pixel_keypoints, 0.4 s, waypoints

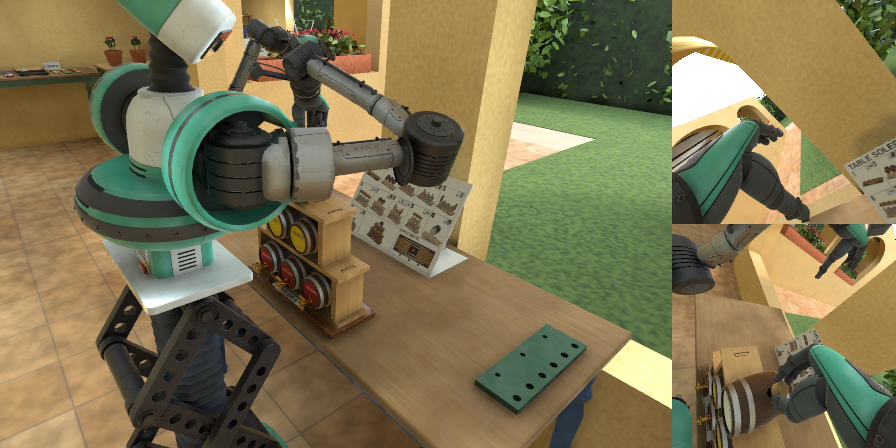R -76 -193 1030, -3 90 44, 9 -44 89, 16, tips 15 29 124, 24 59 125, 6 61 125, -10 43 56, -22 42 51. L -51 -455 1279, 33 55 77, -63 74 -25, 96, tips 15 14 122, 21 -107 124, 4 -107 125, -12 -108 121, -28 -106 101. Base. Camera 712, 2 -90 -44

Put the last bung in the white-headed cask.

R467308505466387511468383499t500511497i498497499m500493497r500500500l501499500 L466215499470286500493251499t500500500i500499499r500500500l500500500 B500500500
